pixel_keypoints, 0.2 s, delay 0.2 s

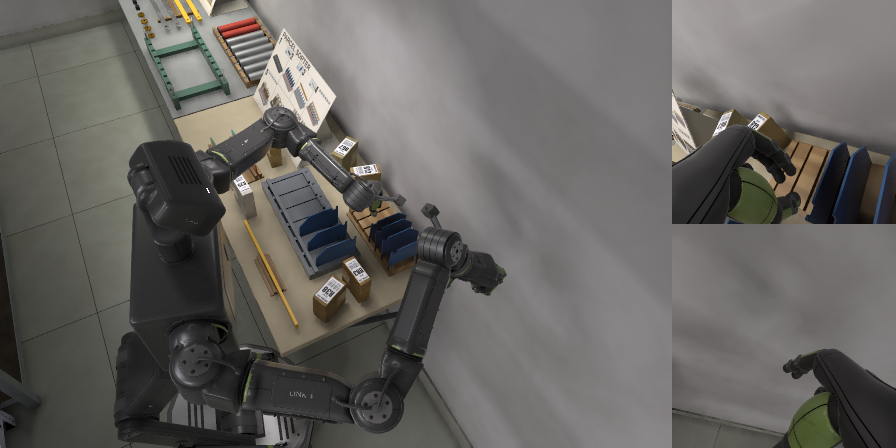R 283 128 1089, -2 59 80, 98 -16 14, 96, tips 15 -12 123, 23 106 124, 6 106 125, -10 40 66, -21 39 60. L 116 -45 1491, 12 56 82, -20 82 -53, 16, tips 15 -31 124, 24 -62 126, 6 -62 125, -10 -40 66, -22 -40 60. Base. Camera 1326, 1 -59 -81

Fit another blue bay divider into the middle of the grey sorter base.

R643542500t500500500i500500500m500500500r500500500l501500500 L550442497552485499547467501t500500500i500500500m500500500r500500500l500500500 B500500500
